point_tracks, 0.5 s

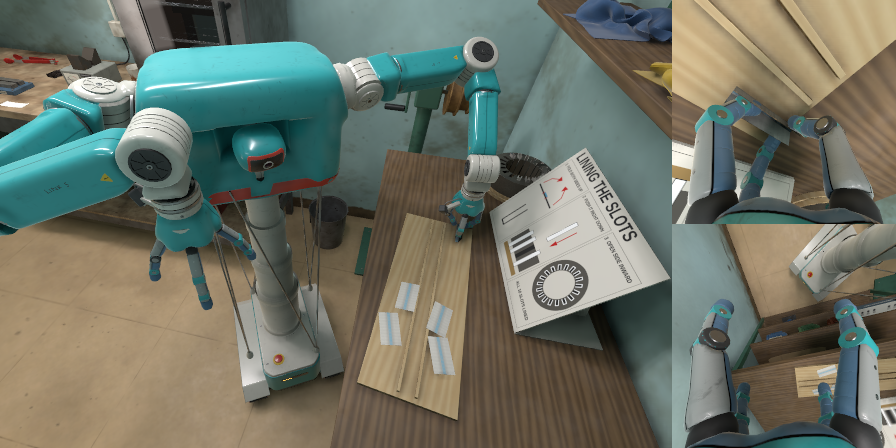R -209 64 521, -3 70 71, 95 -19 24, 126, tips 0 -73 123, 72 0 123, 0 72 123, -72 0 123. L 371 -1 974, 5 64 77, -93 -25 26, 17, tips 0 15 123, 40 0 122, 0 -15 123, -102 0 103. Base. Camera 1605, 3 -71 -71
0: (181.1, 207.7, 0.436)
1: (154.0, 273.8, 0.503)
2: (250.1, 253.3, 0.538)
3: (0.000, -0.073, 0.123)
4: (0.072, 0.000, 0.123)
5: (0.000, 0.072, 0.123)
6: (-0.072, 0.000, 0.123)
10: (470.3, 194.3, 0.881)
11: (453.0, 221.1, 0.978)
12: (465.7, 224.1, 0.969)
13: (0.000, 0.015, 0.123)
14: (0.040, 0.000, 0.122)
15: (0.000, -0.015, 0.123)
16: (-0.102, 0.000, 0.103)
base: (0.000, 0.000, 0.000)

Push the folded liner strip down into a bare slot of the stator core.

0: (181.0, 208.1, 0.435)
1: (153.9, 274.1, 0.503)
2: (250.1, 253.5, 0.538)
10: (470.6, 192.7, 0.884)
11: (452.9, 221.9, 0.975)
12: (465.4, 224.9, 0.966)
14: (0.040, 0.000, 0.123)
15: (0.000, -0.014, 0.123)
16: (-0.101, 0.000, 0.104)
